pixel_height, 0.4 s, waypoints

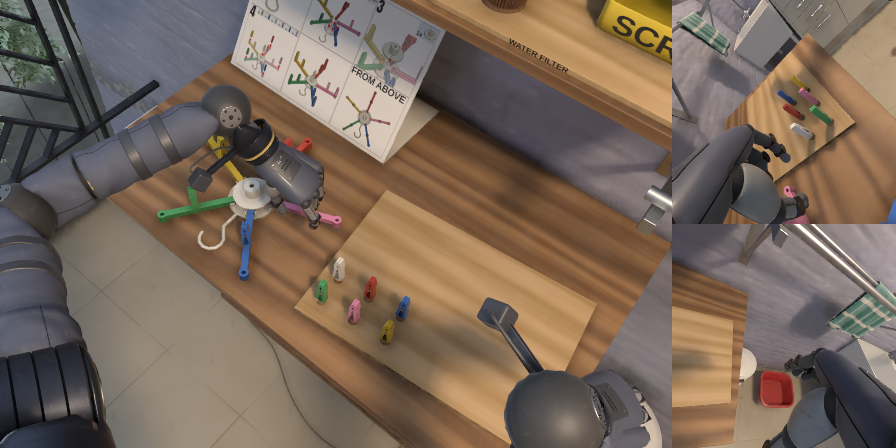R 278 674 201, 0 100 0, 92 0 40, 96, tips 15 -12 123, 21 106 124, 4 106 125, -13 107 122, -28 104 102. L -25 848 588, 11 98 14, -86 2 51, 24, tips 22 -19 125, 21 -77 127, 6 -38 69, -10 -40 66, -21 -39 60. Camera 957, 4 83 56, 100 -4 0

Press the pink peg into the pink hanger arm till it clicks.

R565421282 L346280104523509479501t500500500i500500500m500500501r500501501l500500500
